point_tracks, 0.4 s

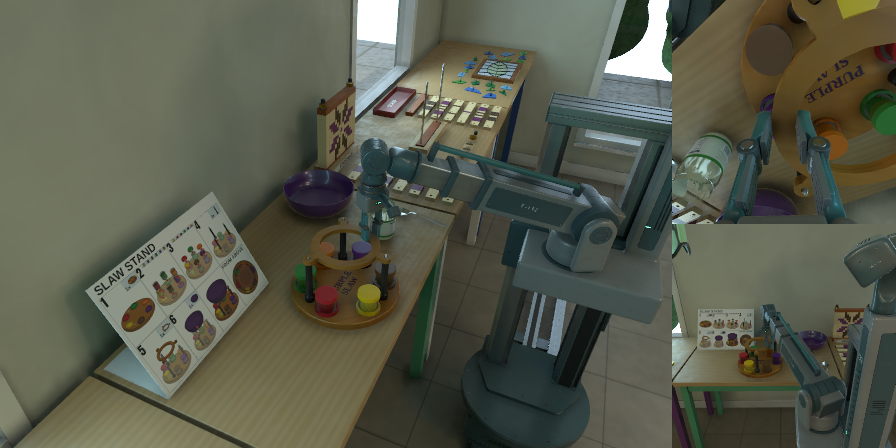R 92 24 1366, -1 82 57, -84 30 -45, 22. Base. Camera 971, 0 -82 -58
0: (371.7, 193.6, 1.297)
1: (376.0, 229.8, 1.375)
2: (363.1, 234.7, 1.356)
base: (0.000, 0.000, 0.000)

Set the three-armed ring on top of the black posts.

0: (371.8, 194.2, 1.297)
1: (378.7, 229.0, 1.380)
2: (360.3, 236.2, 1.353)
